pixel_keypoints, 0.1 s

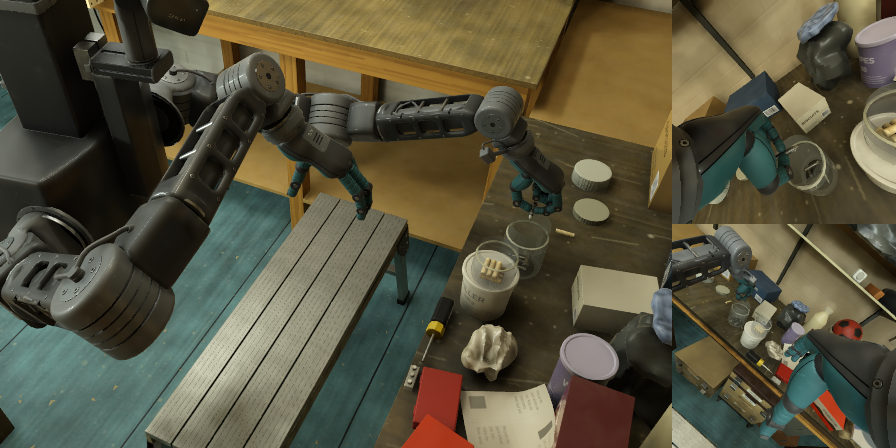R -12 -43 999, 0 71 70, 97 18 -18, 96, tips 15 -12 123, 21 106 124, 4 106 125, -13 107 122. L 379 -22 1222, -1 71 71, -93 -26 25, 0, tips 18 -37 106, 19 -56 107, 6 -44 66, -10 -41 59. Base. Camera 1832, 0 -71 -70

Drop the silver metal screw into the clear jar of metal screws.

R491366500 L710414503689483502700487502t500498498i501502499m500500500r500500500 B500500500
